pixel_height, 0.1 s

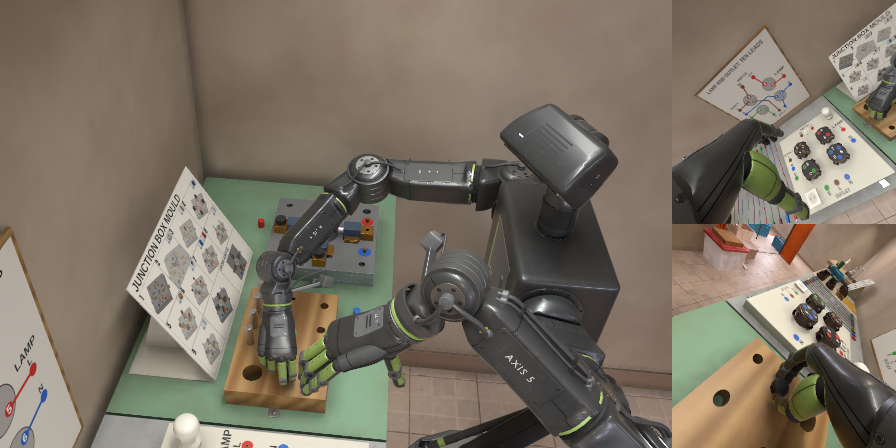R -70 1108 869, 0 100 0, 9 0 -100, 20, tips 15 30 124, 23 65 125, 6 65 125, -10 40 61, -21 39 56. L 45 703 544, 0 100 0, 100 0 -9, 96, tips 15 12 123, 21 -106 124, 4 -106 125, -13 -107 122, -28 -104 102. Base. Camera 1173, 2 63 77, 100 -3 0

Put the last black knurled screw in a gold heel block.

R286369065500500500485t502519493i499488497m500490497r500501497l500500498 L353375470500500500500 B500500500
